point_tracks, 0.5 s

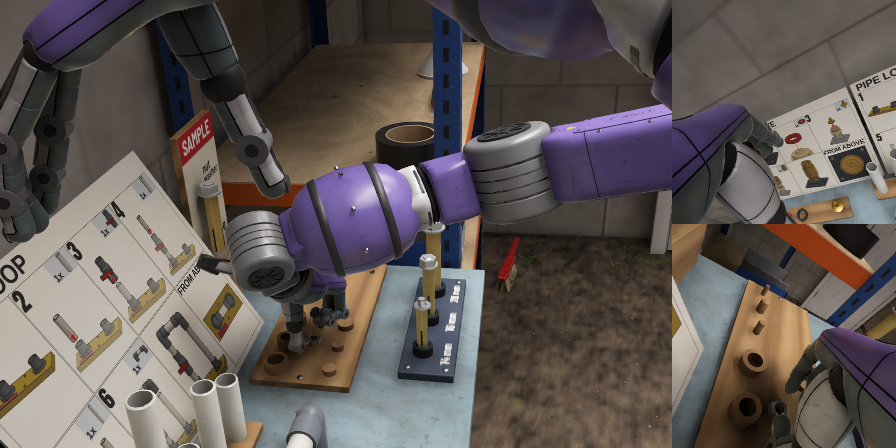R -28 152 1002, 9 88 47, 50 -45 74, 14, tips 17 26 106, 17 67 108, 7 44 74, -10 40 66. L -92 -19 378, 7 89 45, 99 -10 3, 96, tips 15 12 123, 21 -106 124, 4 -106 125, -13 -107 122. Base. Camera 597, -7 -89 -45
0: (304.3, 259.6, 0.945)
1: (307.4, 343.6, 0.989)
2: (320.7, 329.2, 1.015)
3: (0.017, 0.026, 0.106)
4: (0.017, 0.067, 0.108)
5: (0.007, 0.044, 0.074)
6: (-0.010, 0.040, 0.066)
10: (102.5, -66.6, 0.324)
11: (268.2, 174.8, 0.380)
12: (37.8, 197.6, 0.376)
13: (0.015, 0.012, 0.123)
14: (0.021, -0.106, 0.124)
15: (0.004, -0.106, 0.125)
16: (-0.013, -0.107, 0.122)
base: (0.000, 0.000, 0.000)

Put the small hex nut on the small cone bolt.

0: (304.8, 268.2, 0.951)
1: (309.5, 349.3, 0.998)
2: (319.2, 338.8, 1.016)
3: (0.017, 0.032, 0.106)
4: (0.018, 0.058, 0.108)
6: (-0.010, 0.040, 0.065)
10: (102.5, -66.7, 0.324)
11: (268.2, 174.7, 0.380)
12: (37.8, 197.5, 0.376)
